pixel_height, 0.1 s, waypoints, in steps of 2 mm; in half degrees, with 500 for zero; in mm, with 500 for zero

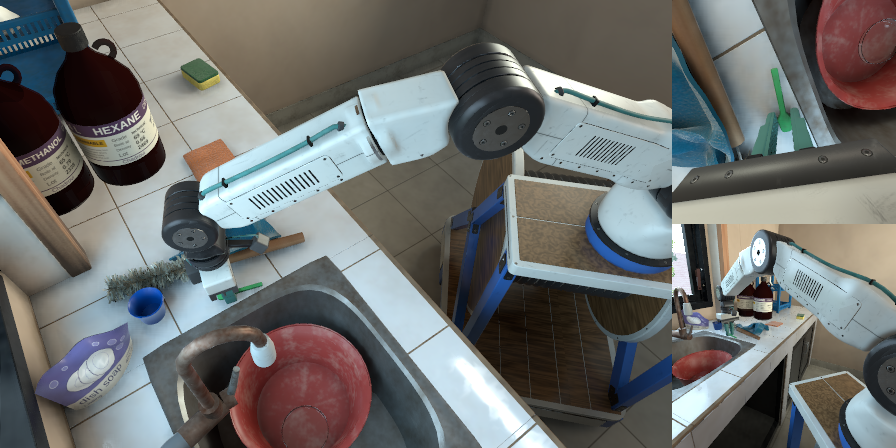R -193 743 421, 6 100 2, 37 0 -93, 19. Camera 1555, 0 79 61, 100 -1 0

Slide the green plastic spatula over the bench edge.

R259275407500492502496
